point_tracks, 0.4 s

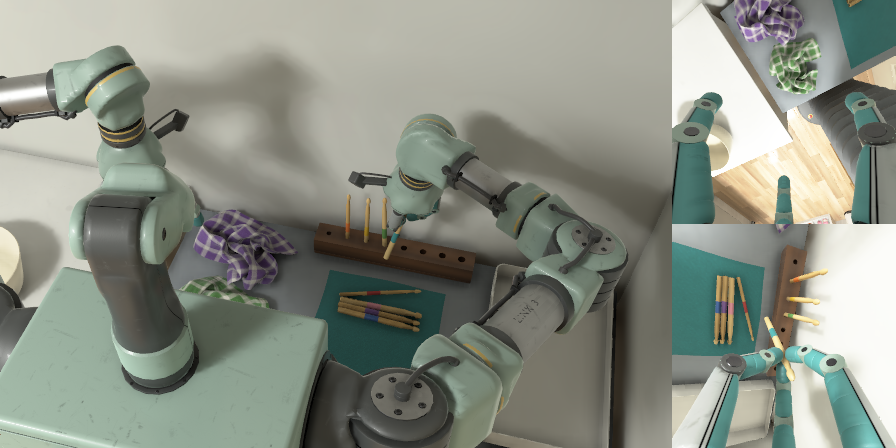R 116 -17 1358, -6 39 92, 55 -75 36, 6, tips 0 -10 146, 10 5 146, -10 5 146. L -283 -23 1186, 0 65 76, 97 18 -15, 142, tips 0 82 147, 71 -41 147, -71 -41 147. Camera 1205, 0 -65 -76
0: (414.0, 182.0, 1.248)
1: (399.6, 218.8, 1.354)
2: (407.5, 207.5, 1.363)
3: (0.000, -0.010, 0.146)
4: (0.010, 0.005, 0.146)
5: (-0.010, 0.005, 0.146)
10: (127.6, 148.7, 1.095)
11: (195.2, 217.2, 1.174)
12: (92.4, 197.7, 1.198)
13: (0.000, 0.082, 0.147)
14: (0.071, -0.041, 0.147)
15: (-0.071, -0.041, 0.147)

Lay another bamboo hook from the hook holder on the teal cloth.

0: (420.5, 191.3, 1.236)
1: (396.2, 230.2, 1.336)
2: (404.4, 223.8, 1.345)
3: (0.000, -0.006, 0.144)
4: (0.002, 0.002, 0.142)
5: (-0.001, 0.002, 0.142)
10: (127.7, 148.7, 1.095)
11: (195.3, 217.2, 1.174)
12: (92.5, 197.7, 1.198)
